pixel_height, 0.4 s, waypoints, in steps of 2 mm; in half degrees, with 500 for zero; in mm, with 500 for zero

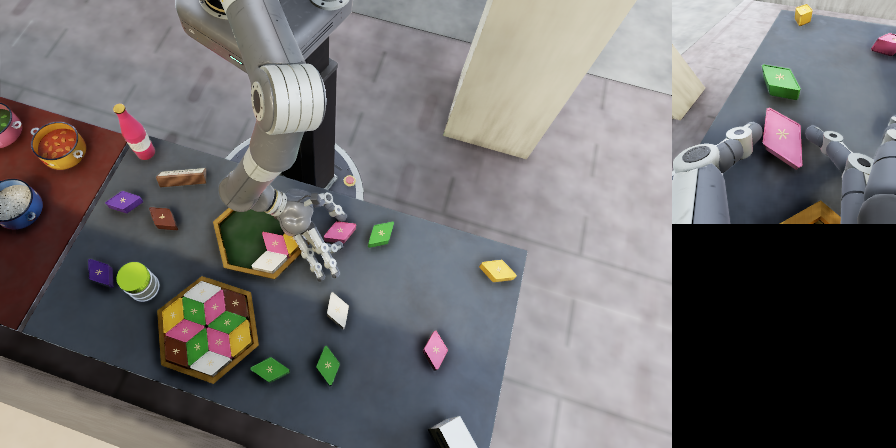R 22 1196 507, 78 61 -10, -13 0 -99, 55, tips 0 -40 176, 30 125 157, 0 38 179, -30 123 159. Camera 2034, 1 92 40, 100 -2 0

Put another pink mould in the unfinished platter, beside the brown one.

R336229419500500500495t500504500i500500500m500496499r500503497
